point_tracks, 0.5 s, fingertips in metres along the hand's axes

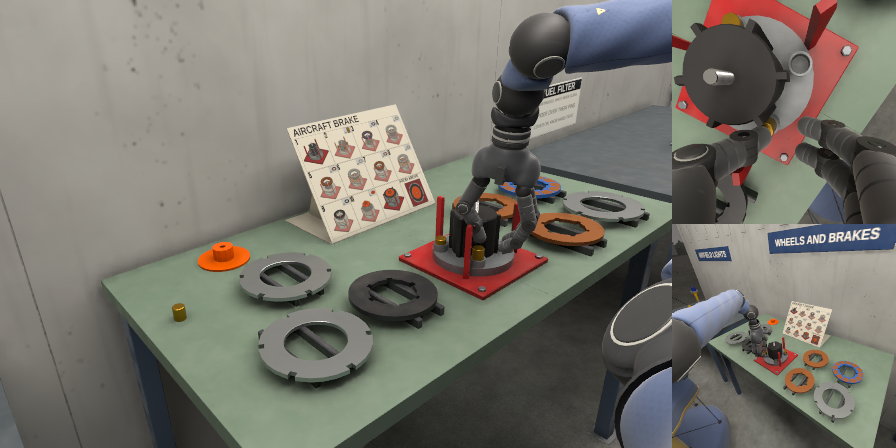R 288 22 961, -1 88 48, 89 22 -39, 26, tips 0 -25 176, 15 23 178, -15 23 177. Base. Camera 513, -4 -91 -41
0: (503.2, 174.4, 0.904)
1: (480.3, 232.3, 0.970)
2: (505.5, 238.0, 0.952)
3 thumb: (0.000, -0.025, 0.176)
4 index: (0.015, 0.023, 0.178)
5 middle: (-0.015, 0.023, 0.177)
base: (0.000, 0.000, 0.000)

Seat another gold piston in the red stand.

0: (501.7, 182.0, 0.909)
1: (479.6, 239.2, 0.975)
2: (504.6, 244.9, 0.957)
5 middle: (-0.015, 0.024, 0.177)
base: (0.000, 0.000, -0.001)
